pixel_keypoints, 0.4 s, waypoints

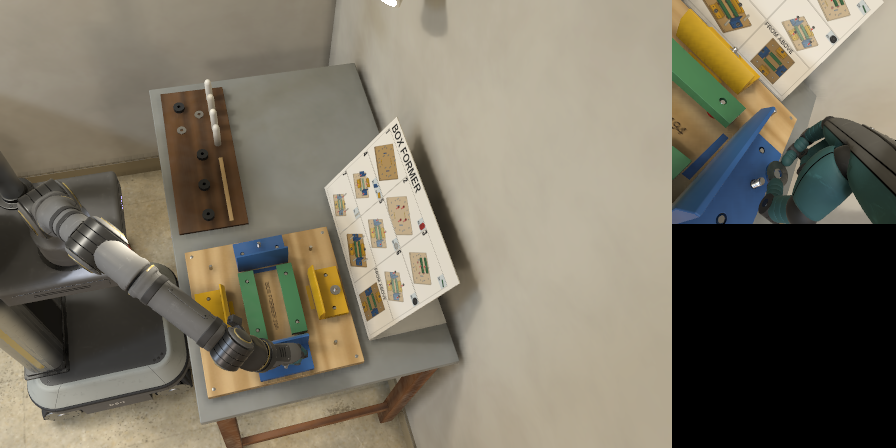R -106 293 1319, -9 47 88, 98 -12 17, 9, tips 15 23 91, 15 53 92, 6 37 54. Base. Camera 1375, 9 -47 -88

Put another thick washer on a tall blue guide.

R451683511445709511454707510t500504498i501496498m500500500 B500500500
